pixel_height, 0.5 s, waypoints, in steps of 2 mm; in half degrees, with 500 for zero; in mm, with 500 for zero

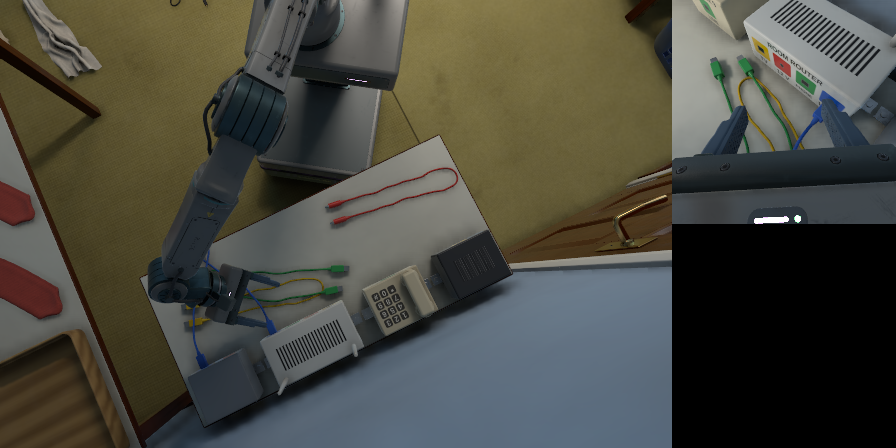R -152 996 -53, 70 67 -23, -30 -1 -95, 78. Camera 1938, 0 99 12, 100 0 0

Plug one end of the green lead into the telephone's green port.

R320280453500441500500
